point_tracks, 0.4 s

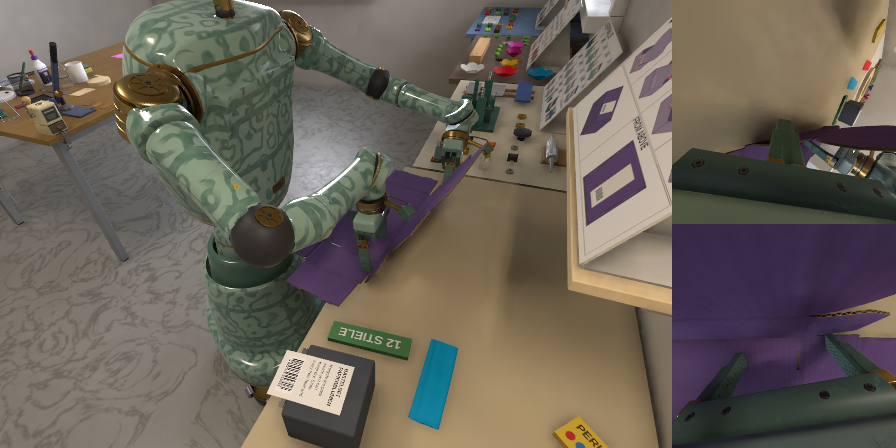R 89 58 883, 12 79 61, -37 60 -71, 110. L 285 -87 1000, -23 97 -12, -30 -18 -94, 0. Base. Camera 1360, -7 -78 -63
0: (370.5, 205.6, 0.810)
1: (381.8, 230.6, 0.929)
2: (364.8, 267.2, 0.837)
10: (453.1, 146.3, 1.014)
11: (444.2, 188.7, 0.991)
12: (444.5, 190.7, 1.009)
base: (0.000, 0.000, 0.000)

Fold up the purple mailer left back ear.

0: (388.3, 210.2, 0.806)
1: (393.0, 233.8, 0.929)
2: (387.2, 272.5, 0.831)
10: (446.9, 142.0, 1.035)
11: (443.8, 184.1, 1.007)
12: (443.3, 186.1, 1.027)
